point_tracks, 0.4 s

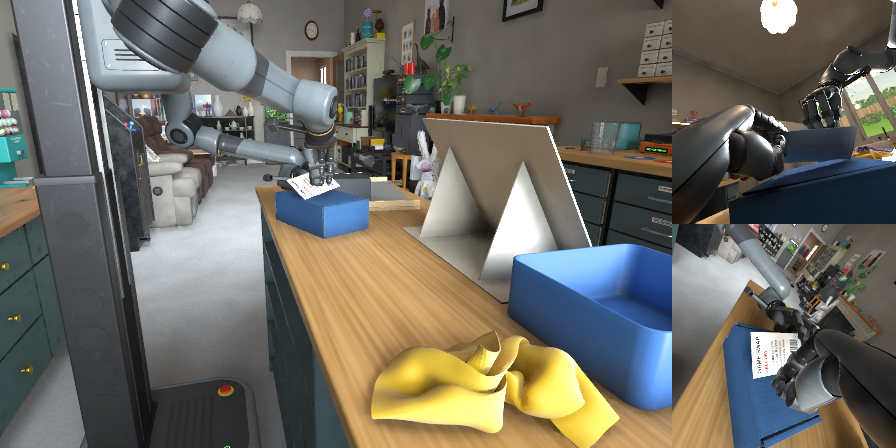R -47 -101 974, 1 90 44, 3 -44 90, 0, tips 15 46 121, 24 51 125, 6 50 124, -13 52 121. L -44 -105 1113, 33 62 -71, -46 77 45, 15, tips 26 -71 104, 29 -102 125, 6 -104 125, -13 -40 66. Base. Camera 1096, -1 -96 -27
0: (313.0, 127.4, 0.921)
1: (314.5, 180.7, 0.965)
2: (315.2, 177.7, 0.983)
3: (0.015, 0.046, 0.121)
4: (0.024, 0.051, 0.125)
5: (0.006, 0.050, 0.124)
6: (-0.013, 0.052, 0.121)
10: (305.4, 160.0, 1.198)
11: (315.4, 188.6, 1.121)
12: (321.3, 177.8, 1.105)
13: (0.026, -0.071, 0.104)
14: (0.029, -0.102, 0.125)
15: (0.006, -0.104, 0.125)
16: (-0.013, -0.040, 0.066)
base: (0.000, 0.000, 0.000)

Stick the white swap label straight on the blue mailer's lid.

0: (313.0, 127.5, 0.921)
1: (314.6, 180.8, 0.965)
2: (315.2, 177.8, 0.982)
3: (0.023, 0.078, 0.101)
4: (0.022, 0.028, 0.112)
5: (0.006, 0.039, 0.117)
10: (305.8, 161.0, 1.202)
11: (315.4, 190.6, 1.127)
12: (321.5, 180.1, 1.110)
14: (0.029, -0.104, 0.124)
15: (0.006, -0.105, 0.125)
